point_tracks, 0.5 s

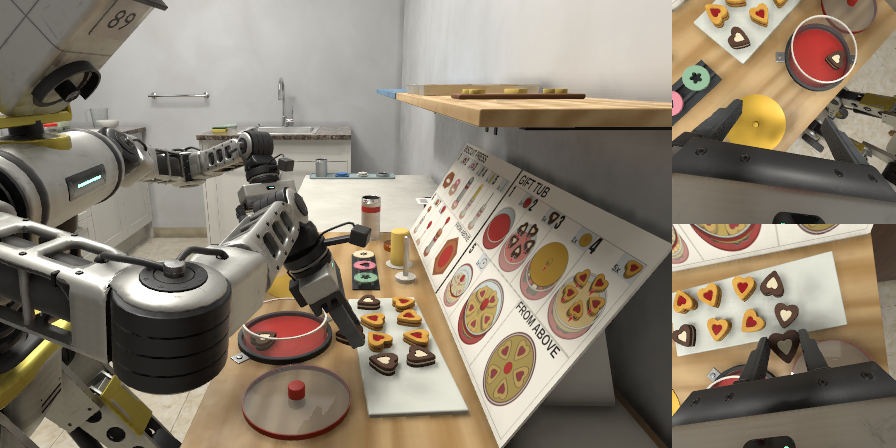R 26 158 689, 49 82 29, 7 30 -95, 41. L -115 35 931, 26 95 -16, -86 15 -49, 110. Base. Camera 424, 0 -96 -29
0: (312.0, 264.9, 0.654)
1: (350.1, 318.5, 0.718)
2: (354.5, 339.5, 0.660)
10: (264.5, 184.5, 0.950)
11: (247.8, 245.8, 0.900)
12: (306.9, 234.8, 0.963)
base: (0.000, 0.000, 0.000)

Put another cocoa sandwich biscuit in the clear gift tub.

0: (271.6, 245.6, 0.748)
1: (309.7, 296.6, 0.805)
2: (307.0, 312.4, 0.750)
